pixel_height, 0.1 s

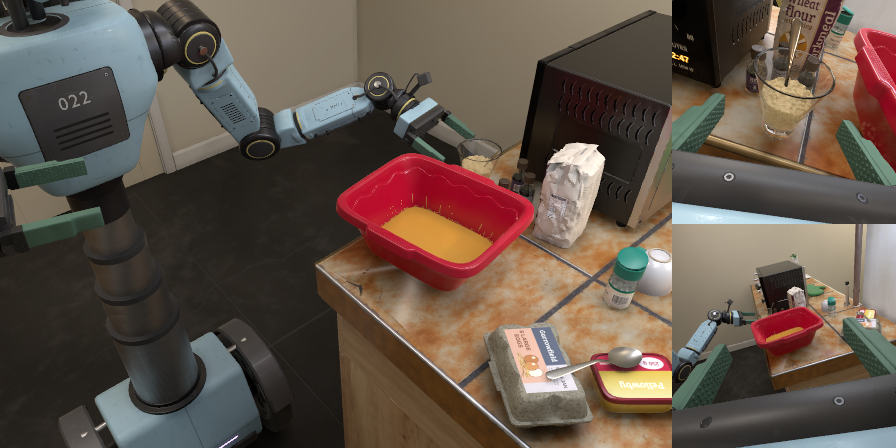R -300 353 510, 88 9 47, 47 -3 -88, 110. L 226 629 1029, 70 34 -62, -66 0 -75, 110. Camera 716, -3 63 78, 100 4 0

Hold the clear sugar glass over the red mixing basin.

R081191363 L462156073500500500500
